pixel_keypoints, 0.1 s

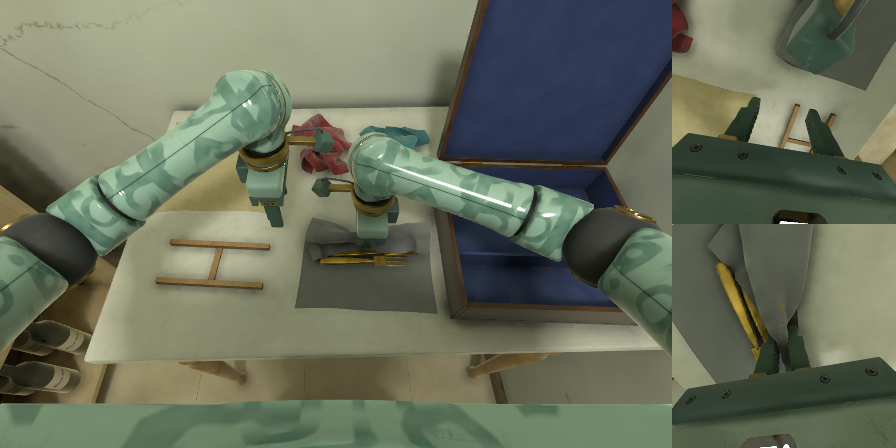R 58 28 627, 0 54 84, 1 -84 54, 13. L -101 -34 569, 0 53 85, -1 85 -53, 60. Base. Head 0 58. Camera 566, 0 -53 -85

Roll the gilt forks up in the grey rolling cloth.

R535466502529529504529511499 L430398500
